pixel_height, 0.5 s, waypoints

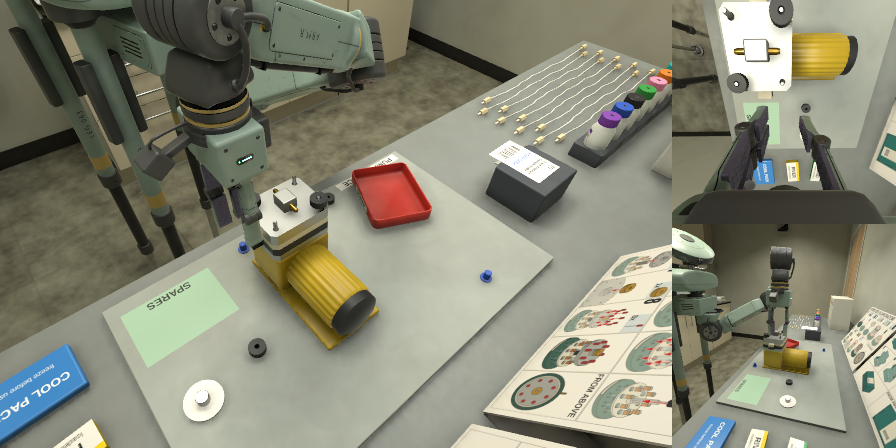R -110 365 338, 0 100 -1, 64 0 -77, 39. Base. Camera 574, 1 74 67, 100 -2 0

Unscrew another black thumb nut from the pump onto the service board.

R247177210501565500500 B500500500
